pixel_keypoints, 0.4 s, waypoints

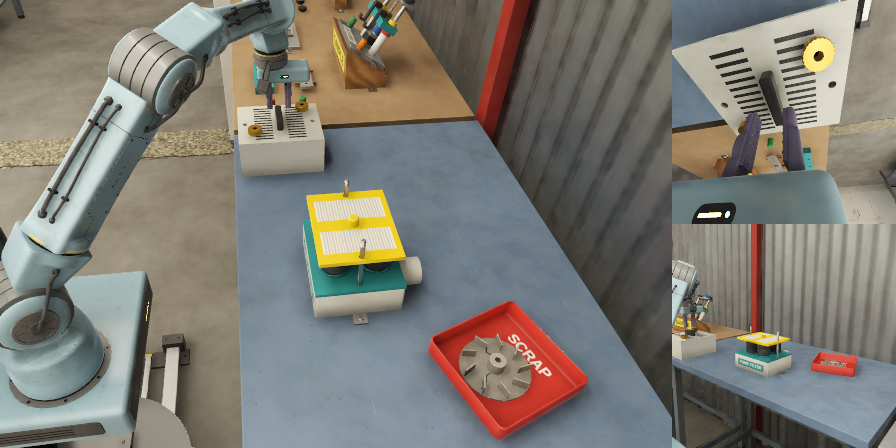R -135 -259 1126, -4 73 68, -99 8 -15, 27. Base. Camera 715, 3 -73 -68

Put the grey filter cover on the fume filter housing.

R436261522 B500500500
